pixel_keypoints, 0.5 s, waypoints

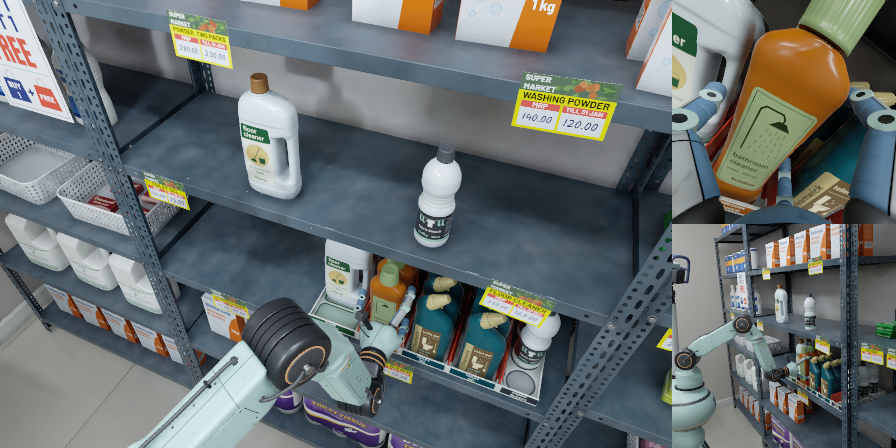R 135 186 1151, 35 -65 68, 94 25 -25, 129, tips 0 -76 145, 59 37 145, -62 37 145. Base. Camera 1071, 0 -72 -69

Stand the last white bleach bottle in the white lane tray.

R541677501527603500584629502t500504502i502498501m501499503 B500500500
